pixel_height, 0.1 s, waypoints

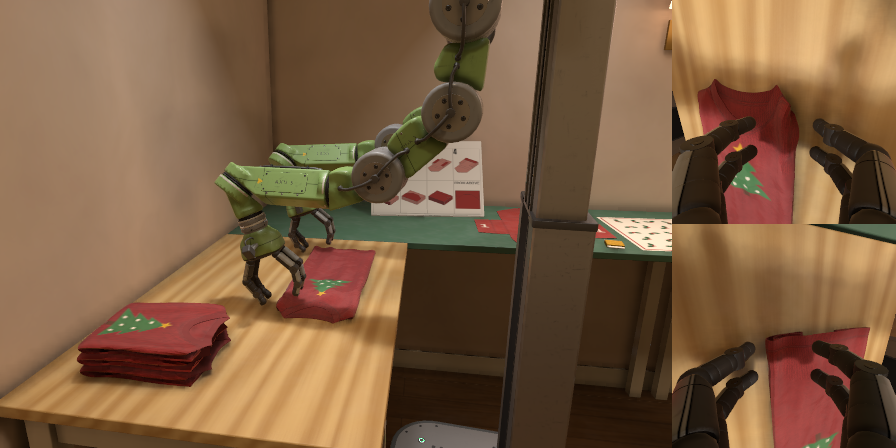R -59 429 1334, 33 94 -6, 93 -33 -16, 62, tips 19 -39 146, 18 39 146, -18 39 147, -18 -39 146. L -124 430 982, 33 94 -6, -93 33 17, 63, tips 18 39 146, 18 -39 146, -18 -39 146, -18 39 146. Base. Camera 467, 0 27 96, 100 1 0

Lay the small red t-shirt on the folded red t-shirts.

R315238048501500505499t500500500i500501500m500500500r500499500 L279286049501500505499t500500500i500500500m500499500r500501500 B500500500
